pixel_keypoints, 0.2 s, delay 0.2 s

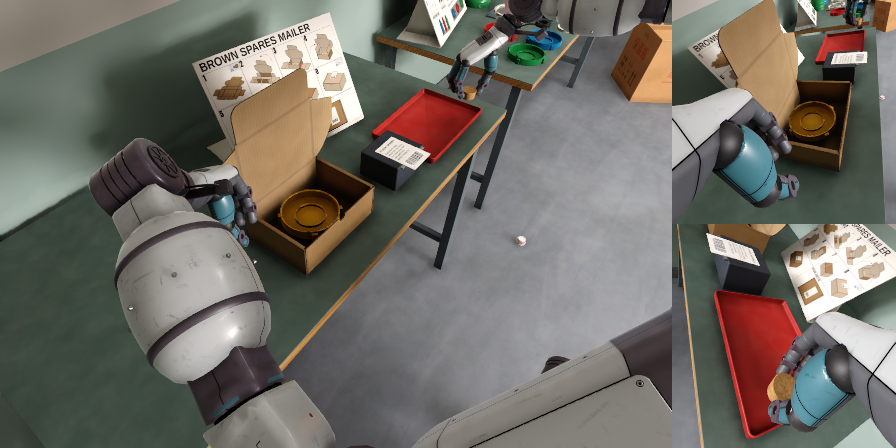R 380 -382 1265, 0 68 73, -98 14 -12, 31, tips 21 30 153, 30 83 155, 6 80 154. L -163 4 779, 27 65 71, -1 74 -68, 32, tips 21 -32 153, 30 -84 155, 6 -84 155. Base. Camera 1540, 0 -68 -74

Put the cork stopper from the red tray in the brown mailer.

R633232462629294464618296465t501512497i500492498m500496498 L375428500405521497409485502t500500500i500500500m500500500 B500500500
